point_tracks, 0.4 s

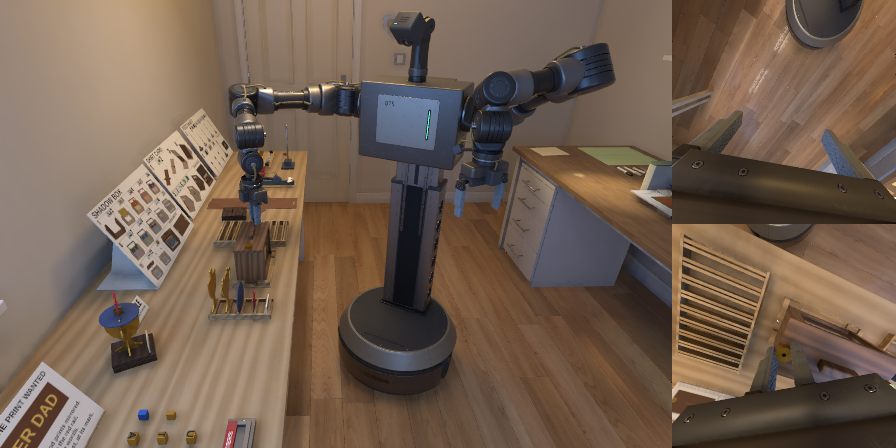R -272 -17 1400, -1 88 47, 60 38 -70, 20. L 361 -42 1053, 0 88 47, 92 -19 36, 110. Base. Camera 793, 1 -88 -47
0: (251.6, 185.3, 1.344)
1: (251.9, 215.9, 1.414)
2: (257.3, 220.3, 1.386)
10: (484.7, 161.7, 0.997)
11: (496.4, 202.3, 1.076)
12: (455.9, 211.1, 1.030)
base: (0.000, 0.000, 0.000)

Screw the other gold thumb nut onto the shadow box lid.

0: (251.7, 185.1, 1.343)
1: (250.5, 215.1, 1.417)
2: (258.7, 220.8, 1.381)
10: (484.8, 161.7, 0.997)
11: (496.5, 202.3, 1.076)
12: (456.0, 211.1, 1.030)
